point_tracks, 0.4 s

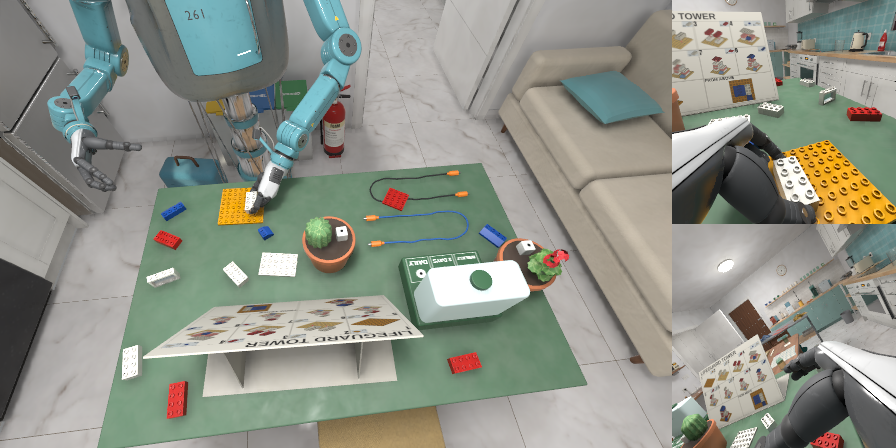R -497 -138 716, 95 28 11, -18 82 -54, 96, tips 15 -12 123, 21 106 124, 4 106 125. L -242 -66 894, -62 47 63, -8 -83 55, 39, tips 17 -9 124, 14 -80 125, 6 -45 63. Base. Camera 756, 1 -52 -85
0: (67.8, 148.0, 0.703)
1: (135.0, 146.6, 0.747)
2: (107.3, 182.3, 0.684)
3: (0.015, -0.012, 0.123)
4: (0.021, 0.106, 0.124)
5: (0.004, 0.106, 0.125)
10: (272.3, 177.3, 0.818)
11: (252.6, 192.5, 0.910)
12: (251.1, 208.6, 0.877)
13: (0.017, -0.009, 0.124)
14: (0.014, -0.080, 0.125)
15: (0.006, -0.045, 0.063)
base: (0.000, 0.000, 0.000)

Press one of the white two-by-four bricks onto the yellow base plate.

0: (67.7, 148.6, 0.702)
1: (134.9, 147.2, 0.747)
2: (107.2, 183.0, 0.684)
10: (275.2, 180.6, 0.832)
11: (255.6, 197.1, 0.920)
12: (254.8, 209.1, 0.896)
13: (0.018, -0.049, 0.115)
14: (0.019, -0.044, 0.115)
